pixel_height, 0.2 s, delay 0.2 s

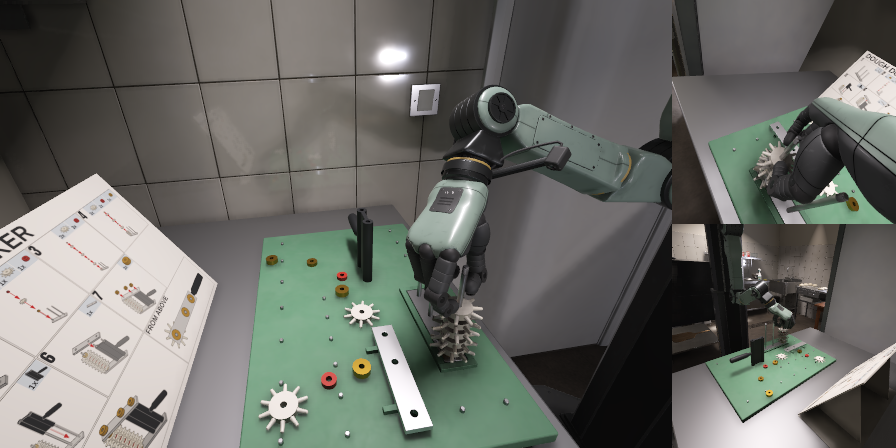R 156 300 333, 14 98 -16, -75 0 -66, 19, tips 22 29 130, 23 79 133, 8 54 76, -14 52 67. Base. Camera 422, -2 46 89, 100 4 0

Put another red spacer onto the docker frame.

R460261190500502501501t500499499i500504498m500498512r500497511 B500500500
